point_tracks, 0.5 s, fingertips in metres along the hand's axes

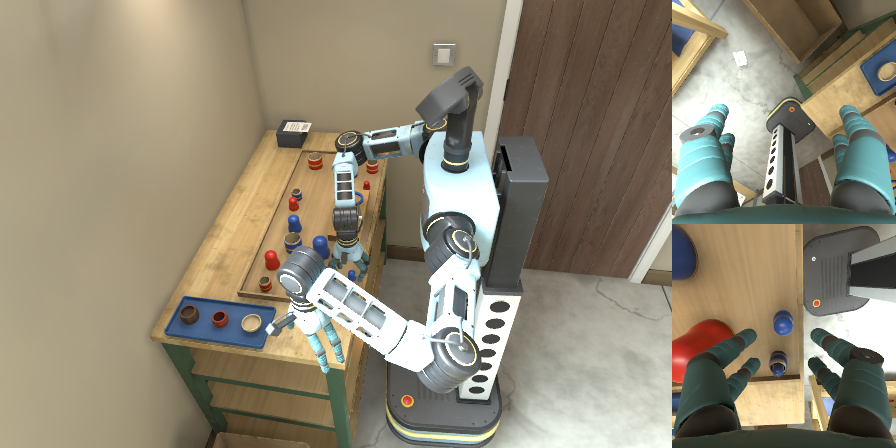R 43 147 1411, 7 73 68, 96 14 -25, 56, tips 19 -36 131, 19 36 131, -19 36 131, -19 -36 131. L -45 244 963, 8 73 68, -59 -52 62, 112, tips 19 66 131, 19 -66 131, -19 -66 131, -19 66 131. Base. Camera 1139, -7 -73 -68
0: (346.9, 243.5, 1.329)
1: (337.2, 268.7, 1.420)
2: (360.9, 272.7, 1.401)
3 thumb: (0.019, -0.036, 0.131)
4 index: (0.019, 0.036, 0.131)
5 middle: (-0.019, 0.036, 0.131)
6 ring: (-0.019, -0.036, 0.131)
10: (306.7, 304.2, 0.881)
11: (296.5, 318.8, 1.003)
12: (331.9, 361.1, 0.922)
13 thumb: (0.019, 0.066, 0.131)
14 index: (0.019, -0.066, 0.131)
15 middle: (-0.019, -0.066, 0.131)
16 ring: (-0.019, 0.066, 0.131)
base: (0.000, 0.000, 0.000)

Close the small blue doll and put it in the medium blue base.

0: (346.9, 245.3, 1.335)
1: (339.4, 270.7, 1.424)
2: (358.8, 274.0, 1.409)
3 thumb: (0.019, -0.027, 0.131)
4 index: (0.019, 0.027, 0.131)
5 middle: (-0.019, 0.027, 0.131)
6 ring: (-0.019, -0.027, 0.131)
10: (306.9, 303.7, 0.882)
11: (296.6, 318.4, 1.004)
12: (331.9, 360.7, 0.922)
